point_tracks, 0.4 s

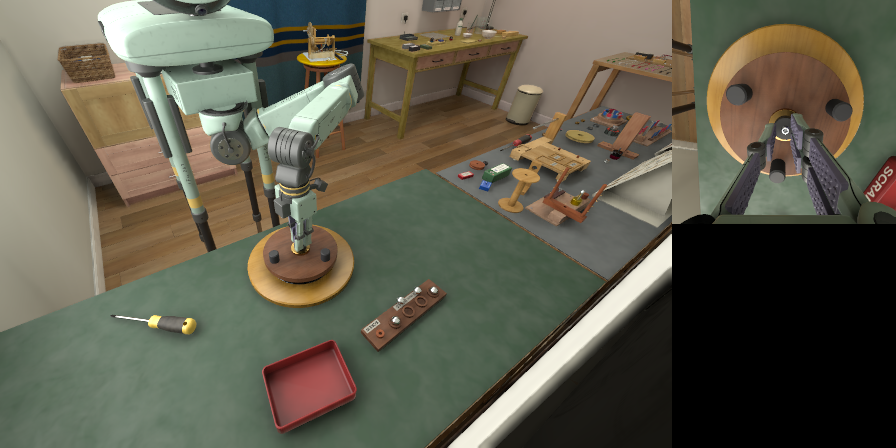R -91 36 746, -2 74 67, 68 50 -54, 20. Base. Camera 619, 2 -74 -67
0: (294.9, 198.7, 0.666)
1: (293.3, 233.3, 0.757)
2: (303.2, 241.9, 0.736)
base: (0.000, 0.000, 0.000)

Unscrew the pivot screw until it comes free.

0: (295.2, 197.7, 0.665)
1: (295.5, 231.6, 0.758)
2: (301.1, 242.2, 0.731)
